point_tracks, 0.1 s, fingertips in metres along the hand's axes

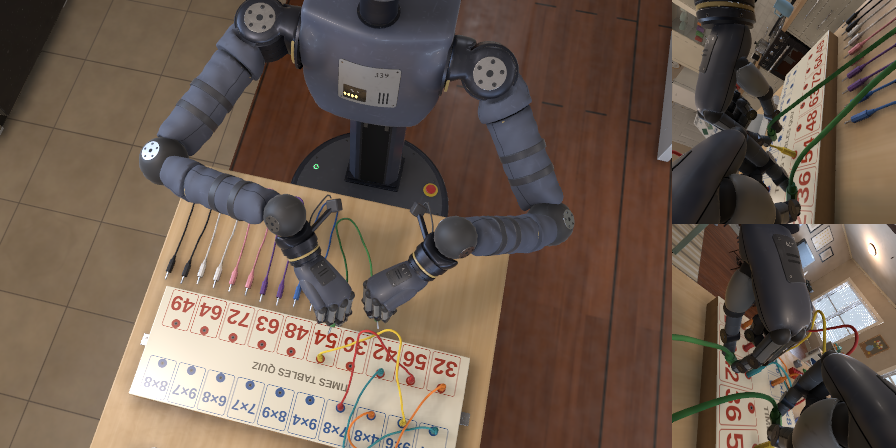R -3 172 1189, 0 74 67, 70 48 -53, 1, tips 14 35 125, 16 57 126, 7 45 65, -10 42 59, -21 41 53. L 78 165 1216, -12 70 70, 94 -16 32, 0, tips 14 -35 125, 16 -58 126, 7 -44 66, -10 -42 58, -22 -41 53. Base. Camera 1291, -1 -37 -93
0: (333.2, 271.5, 1.108)
1: (329.5, 313.4, 1.194)
2: (337.5, 319.7, 1.183)
3 thumb: (0.014, 0.035, 0.125)
4 index: (0.016, 0.057, 0.126)
5 middle: (0.007, 0.045, 0.065)
6 ring: (-0.010, 0.042, 0.059)
7 little: (-0.021, 0.041, 0.053)
10: (387.8, 269.4, 1.131)
11: (381.3, 309.6, 1.219)
12: (371.4, 311.8, 1.213)
13 thumb: (0.014, -0.035, 0.125)
14 index: (0.016, -0.058, 0.126)
15 middle: (0.007, -0.044, 0.066)
16 ring: (-0.010, -0.042, 0.058)
17 little: (-0.022, -0.041, 0.053)
base: (0.000, 0.000, 0.000)

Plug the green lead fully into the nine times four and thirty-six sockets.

0: (320.0, 302.9, 1.068)
1: (328.1, 333.1, 1.167)
2: (333.7, 341.3, 1.155)
3 thumb: (0.015, 0.043, 0.122)
4 index: (0.017, 0.050, 0.124)
5 middle: (0.007, 0.045, 0.066)
10: (387.3, 292.7, 1.085)
11: (375.6, 317.7, 1.190)
12: (366.6, 322.1, 1.182)
13 thumb: (0.015, -0.043, 0.122)
14 index: (0.017, -0.049, 0.123)
17 little: (-0.021, -0.041, 0.052)
base: (0.000, 0.000, -0.001)
